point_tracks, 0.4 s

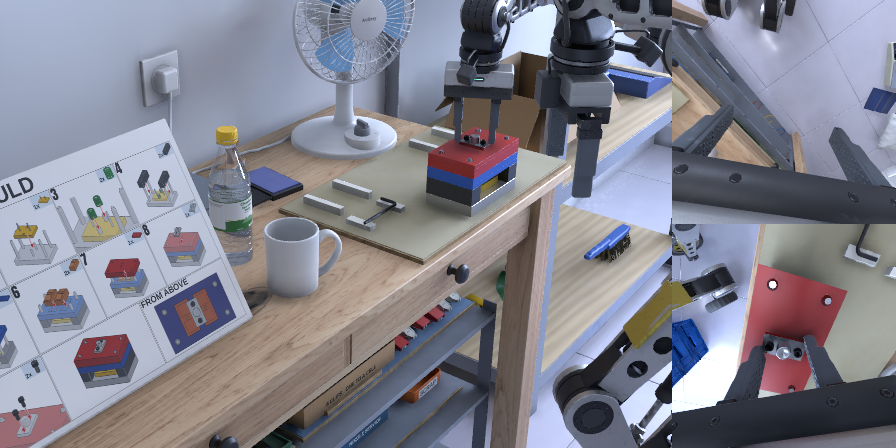R 236 -151 1680, 0 89 46, -99 -7 14, 46. L 274 -69 1171, 0 89 46, 5 45 -89, 110. Base. Camera 754, 0 -89 -46
0: (478.8, 65.7, 1.625)
1: (493.6, 135.0, 1.676)
2: (454.6, 132.7, 1.685)
10: (578.7, 66.6, 1.117)
11: (582.3, 187.6, 1.113)
12: (553.6, 143.2, 1.229)
base: (0.000, 0.000, 0.000)

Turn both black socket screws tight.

0: (479.0, 65.7, 1.625)
1: (493.7, 134.1, 1.679)
2: (454.8, 133.4, 1.682)
10: (578.7, 66.5, 1.117)
11: (582.2, 187.5, 1.114)
12: (553.5, 143.2, 1.229)
